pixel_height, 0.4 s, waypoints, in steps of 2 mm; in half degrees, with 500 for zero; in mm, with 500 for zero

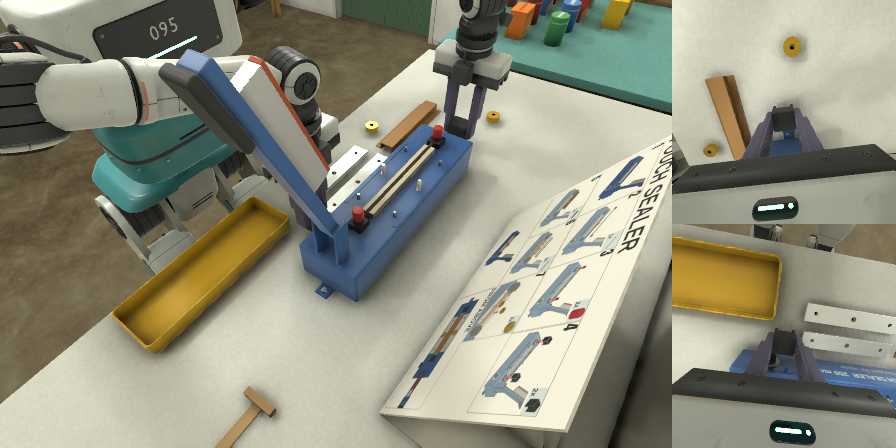R -78 541 509, 0 100 0, 61 0 79, 37. L 222 547 732, 0 100 0, 79 0 -61, 37. Camera 1385, -5 75 66, 100 6 0

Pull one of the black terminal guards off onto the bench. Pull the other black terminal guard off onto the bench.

R311216415500501500463 L458130415500499500464
